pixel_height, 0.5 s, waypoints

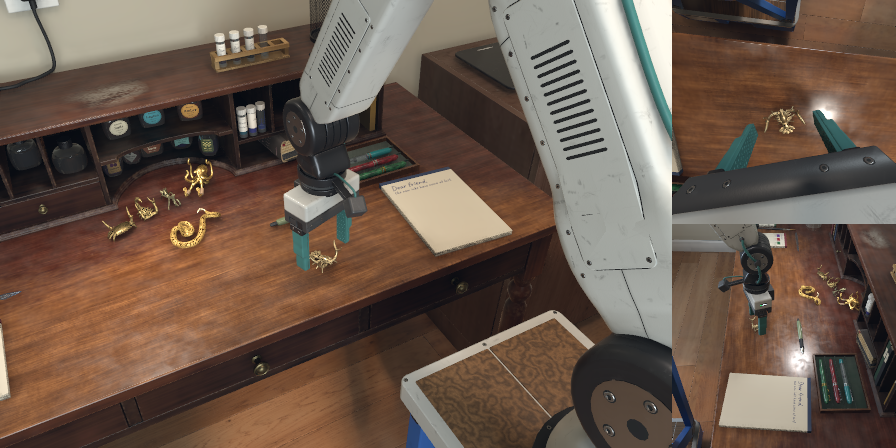R -21 626 719, 0 100 0, -69 0 -72, 78. Camera 662, 0 63 78, 100 0 0

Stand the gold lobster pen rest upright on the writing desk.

R322203121
